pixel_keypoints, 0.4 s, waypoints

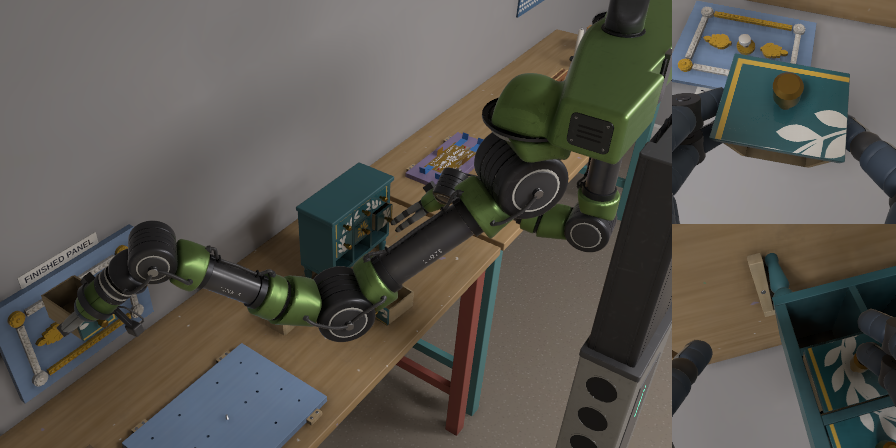R 203 -16 2025, -58 45 68, -61 32 -73, 96, tips 0 -57 145, 12 55 147, -12 56 146. L -426 151 1255, -46 31 83, -62 56 -55, 65, tips 0 40 145, 12 -41 146, -12 -43 146. Base. Camera 1375, -2 -79 -61

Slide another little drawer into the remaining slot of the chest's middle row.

R594455504577476506554497503t500500500i500500500m500499500 L268606500238649503270610497t500475495i500520497m500523497 B500500500
